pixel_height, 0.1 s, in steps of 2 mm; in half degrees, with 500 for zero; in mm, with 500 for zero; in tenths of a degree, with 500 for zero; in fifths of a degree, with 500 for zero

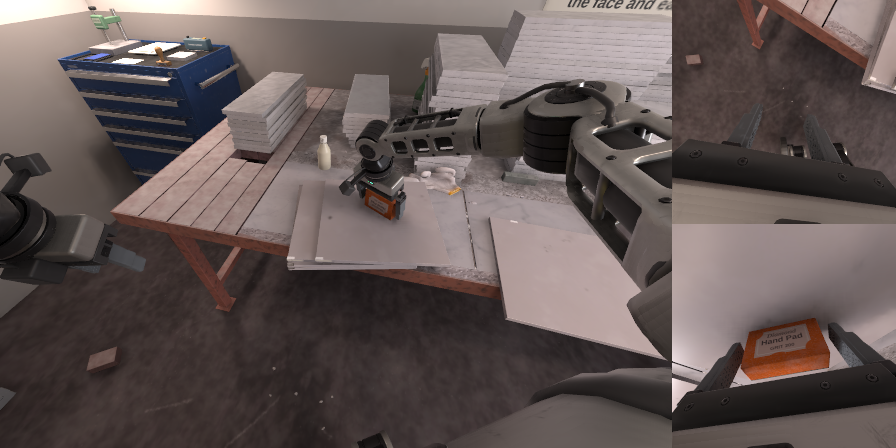R 117 451 507, 20 96 19, -72 0 70, 110. L -332 317 221, -1 94 34, 100 0 4, 55. Base. Head -17 46. Camera 1318, 0 72 69, 100 0 0

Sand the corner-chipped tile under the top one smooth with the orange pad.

R380202433479500521500 L113263500 B500500500 E501500
